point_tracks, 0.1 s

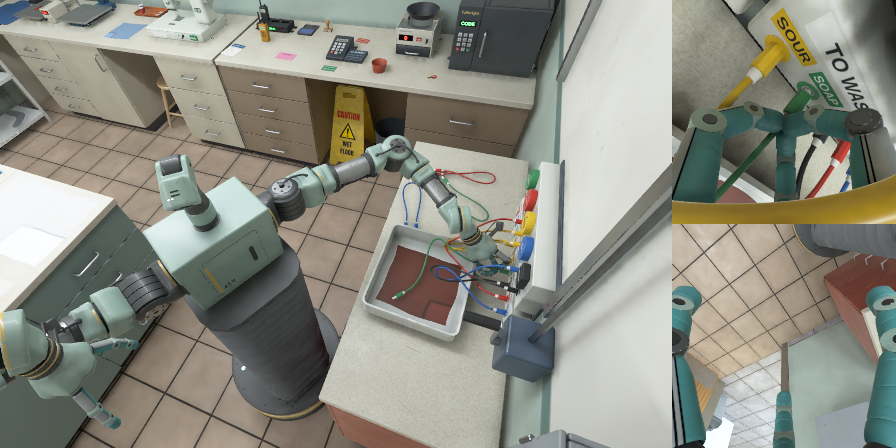R -450 308 683, 8 60 79, 99 -14 0, 142, tips 0 -82 147, 71 41 147, -71 41 147. L 514 145 1131, 65 67 37, 59 -13 -80, 1, tips 0 7 130, 8 -4 134, -8 -3 135. Base. Camera 1132, -8 -60 -79
0: (57.3, 365.2, 0.588)
1: (59.5, 389.1, 0.683)
2: (143.0, 377.1, 0.683)
3: (0.000, -0.082, 0.147)
4: (0.071, 0.041, 0.147)
5: (-0.071, 0.041, 0.147)
10: (477.6, 244.2, 1.087)
11: (499.4, 268.3, 1.123)
12: (493.2, 268.5, 1.140)
13: (0.000, 0.007, 0.130)
14: (0.008, -0.004, 0.134)
15: (-0.008, -0.003, 0.135)
base: (0.000, 0.000, 0.000)

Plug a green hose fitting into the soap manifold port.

0: (57.5, 365.4, 0.588)
1: (59.5, 389.2, 0.682)
2: (143.1, 377.2, 0.683)
10: (478.7, 246.3, 1.089)
11: (503.7, 269.9, 1.115)
12: (497.9, 270.4, 1.132)
13: (0.000, 0.003, 0.127)
14: (-0.007, 0.004, 0.123)
15: (0.008, 0.005, 0.123)
